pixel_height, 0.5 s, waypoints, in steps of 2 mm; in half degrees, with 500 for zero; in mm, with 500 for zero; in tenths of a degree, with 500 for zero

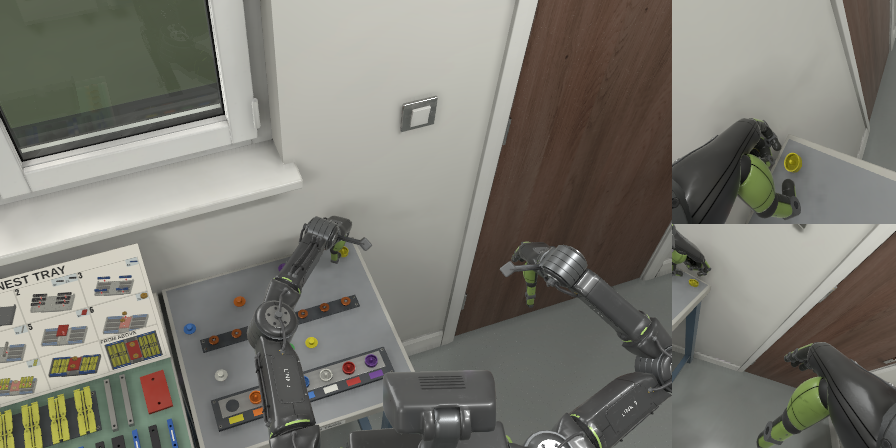R 416 1368 932, 0 100 0, -8 0 100, 96, tips 15 -12 123, 21 106 124, 4 106 125, -13 107 122, -28 104 102. L 19 1571 1164, 1 100 1, -31 2 -95, 27, tips 16 -18 107, 16 -76 108, 6 -44 74, -10 -40 66, -21 -39 60. Base. Camera 2406, 0 78 62, 100 0 0

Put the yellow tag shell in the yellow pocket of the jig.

R523278519 L342248407501496500501t500500500i500500500m500500500r500500499l500500500 B500500500
